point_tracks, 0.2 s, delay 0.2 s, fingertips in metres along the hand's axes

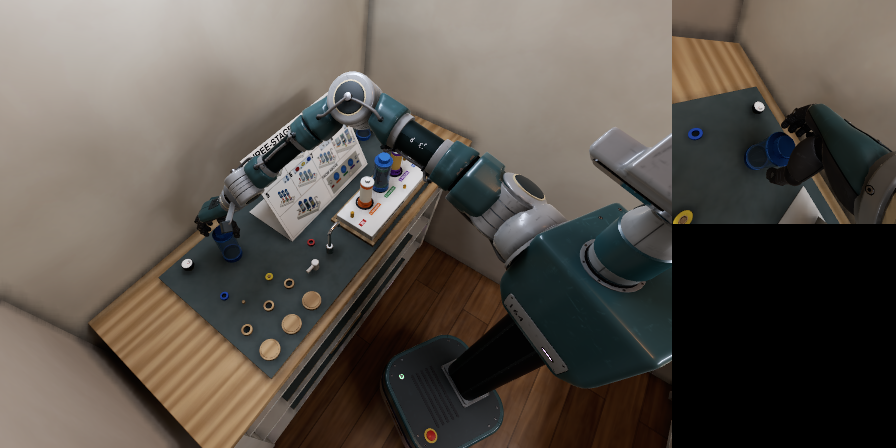R -318 25 969, 0 57 82, -99 -10 7, 70, tips 15 5 124, 21 89 125, 4 89 125, -13 89 122, -27 90 109. Base. Camera 954, 0 -57 -82
0: (207.5, 205.5, 0.871)
1: (236.1, 233.6, 0.966)
2: (204.8, 230.1, 0.973)
3 thumb: (0.015, 0.005, 0.124)
4 index: (0.021, 0.089, 0.125)
5 middle: (0.004, 0.089, 0.125)
6 ring: (-0.013, 0.089, 0.122)
7 little: (-0.027, 0.090, 0.109)
base: (0.000, 0.000, 0.000)

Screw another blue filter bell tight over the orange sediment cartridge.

0: (209.8, 209.7, 0.887)
1: (234.9, 236.7, 0.983)
2: (209.6, 233.8, 0.988)
3 thumb: (0.015, 0.014, 0.124)
4 index: (0.021, 0.081, 0.125)
5 middle: (0.004, 0.081, 0.125)
6 ring: (-0.013, 0.081, 0.122)
7 little: (-0.027, 0.086, 0.109)
base: (0.000, 0.000, -0.001)
